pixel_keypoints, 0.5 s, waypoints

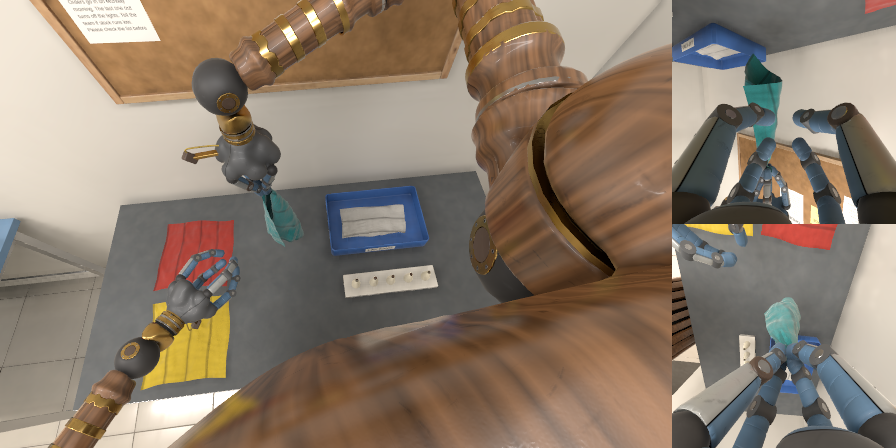R -181 -90 713, 0 44 90, 52 -77 37, 2, tips 0 -7 183, 11 4 180, 2 14 183, -9 2 183. L -304 109 810, 43 -63 65, -73 18 66, 40, tips 0 30 179, 30 0 179, 0 -30 179, -30 0 179. Base. Head -28 64. Camera 1862, 0 -43 -90

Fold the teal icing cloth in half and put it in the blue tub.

R412391502424442504427437500t500529483i468497477m497462472r539498475 L361603508387555510400552503t500503500i503500500m500497500r497500500
